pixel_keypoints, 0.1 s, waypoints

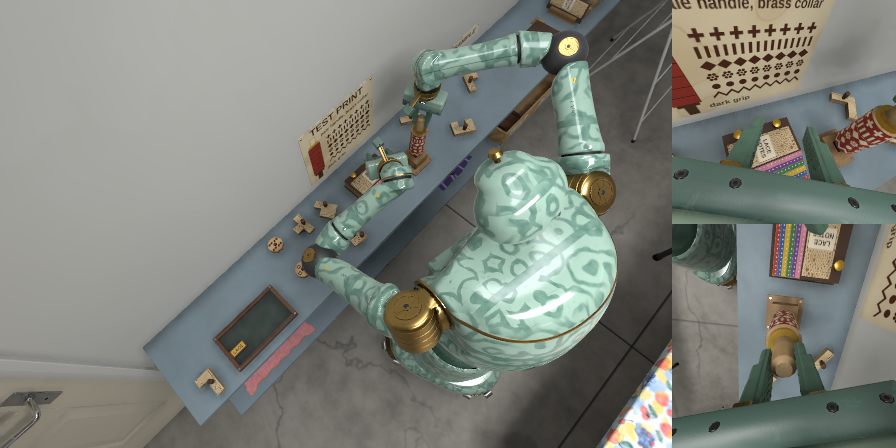R 251 -306 1148, 9 39 92, -90 -36 24, 25. L 126 -205 1153, -13 -46 88, 97 -25 2, 46. Base. Camera 1182, -9 -38 -92

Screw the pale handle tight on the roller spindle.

R589303499588349499579341499 L551416500552392500530400500 B500500500
